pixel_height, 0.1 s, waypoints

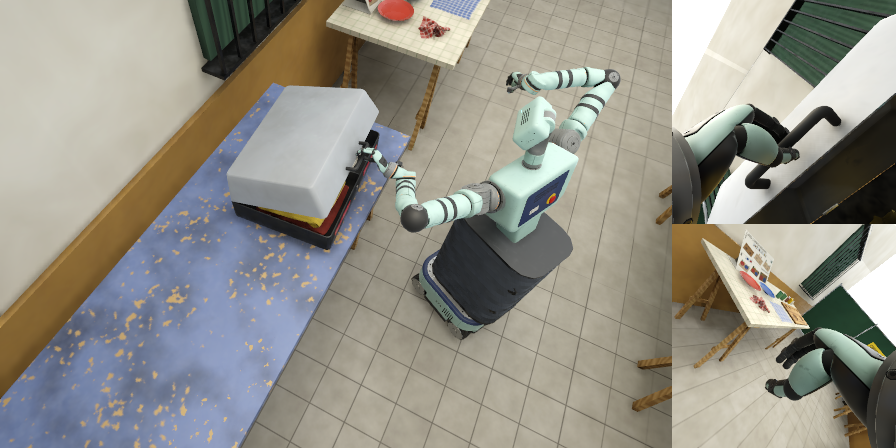R 811 1268 1465, 0 97 26, 0 -26 97, 26, tips 13 20 104, 18 58 105, 4 59 105. L 137 1263 1058, -88 32 36, 29 95 -12, 6, tips 13 -30 105, 18 -48 105, 4 -49 105. Base. Camera 1536, 3 86 51, 100 -4 0

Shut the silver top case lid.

R508086268500500500500 L360156265500500498494t500495499i500500500m500499501 B500500500
